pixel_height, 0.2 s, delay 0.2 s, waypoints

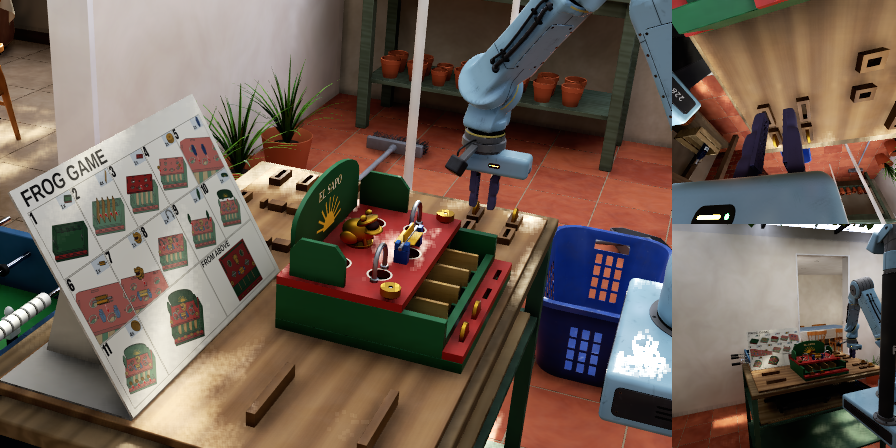R 263 631 1490, 0 100 -1, -93 0 37, 18. Camera 730, 2 42 91, 100 -5 0

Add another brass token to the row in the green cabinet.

R475182086500500500500
